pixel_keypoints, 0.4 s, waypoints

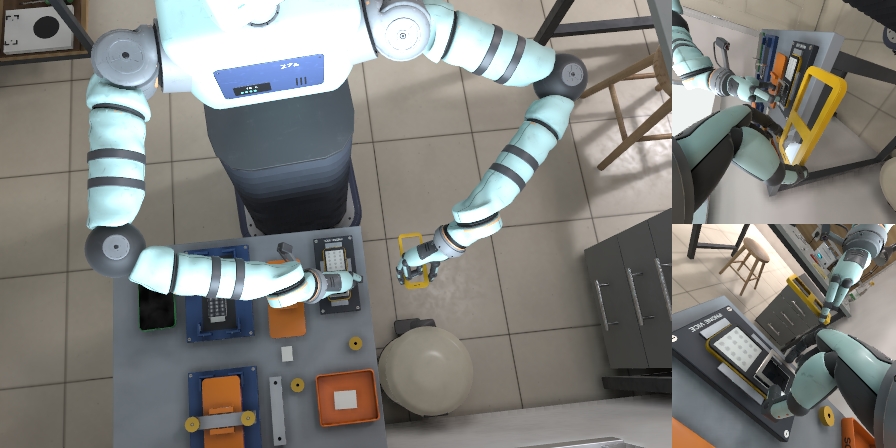R 5 128 1152, 1 24 97, 99 -10 2, 23, tips 13 15 91, 13 63 92, 5 38 53. L 164 111 1115, 5 70 71, 99 -10 4, 28, tips 13 -12 104, 13 -68 105, 5 -38 52. Camera 1179, 0 -26 -97

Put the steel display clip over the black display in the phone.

R501580505495592505508588505t500507498i501491497m500500500 L583520500587579500570582500t501478495i502522496m500500499
